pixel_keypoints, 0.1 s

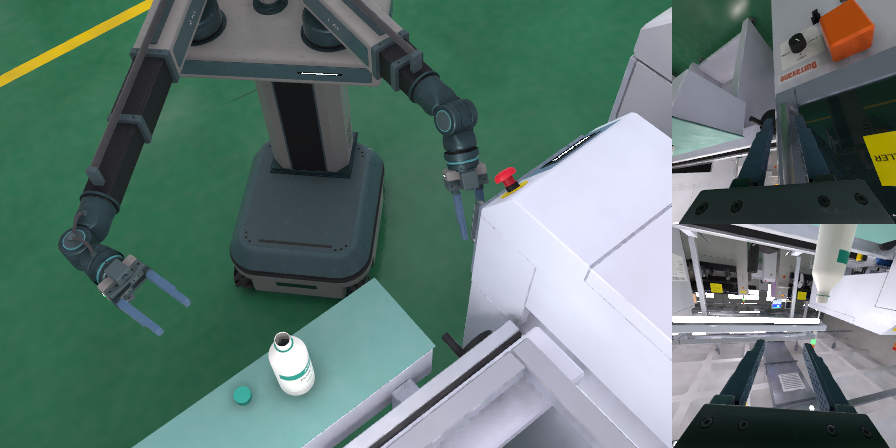R -282 153 1210, 78 45 -43, 61 -69 38, 54. L 283 16 1463, 20 95 25, 98 -21 2, 30. Camera 2229, -9 -54 -84

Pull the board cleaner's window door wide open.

R288582500 L627426500647506500625513500
